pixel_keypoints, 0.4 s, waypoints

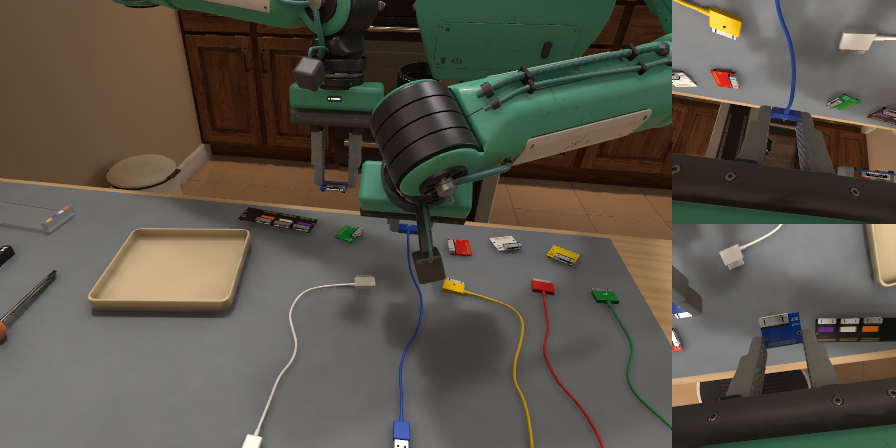R 0 -64 593, -2 90 44, -99 -9 14, 34. L 92 -1 554, 10 32 94, -99 -9 14, 25. Camera 382, 0 -83 -56

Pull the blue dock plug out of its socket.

R419306488432442502418441494 L575461581564510562579513567
